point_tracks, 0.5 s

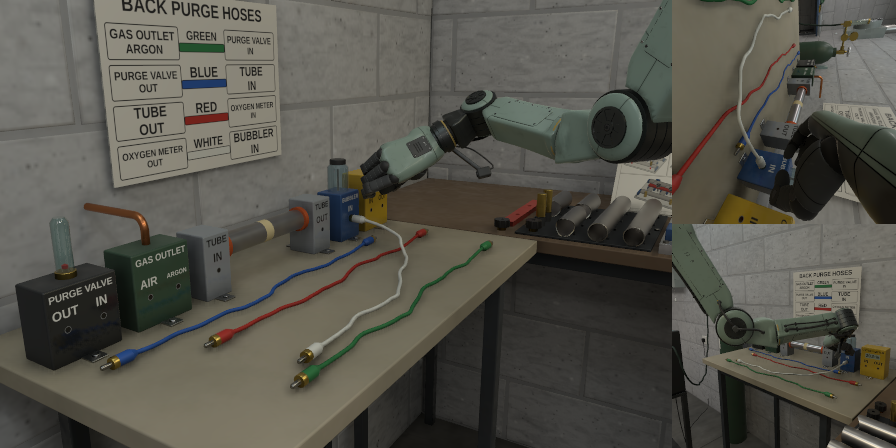R 77 -62 1215, -55 47 69, -70 19 -69, 10, tips 22 36 129, 23 77 130, 8 53 89, -13 48 80. Base. Camera 1207, -1 -97 -25
0: (410.7, 160.1, 1.132)
1: (377.8, 191.1, 1.225)
2: (368.1, 193.5, 1.205)
3: (0.022, 0.036, 0.129)
4: (0.023, 0.077, 0.130)
5: (0.008, 0.053, 0.089)
6: (-0.013, 0.048, 0.080)
base: (0.000, 0.000, 0.000)

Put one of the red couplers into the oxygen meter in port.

0: (410.6, 163.5, 1.124)
1: (392.6, 192.4, 1.232)
2: (379.7, 193.8, 1.221)
3: (0.023, 0.035, 0.129)
4: (0.024, 0.078, 0.131)
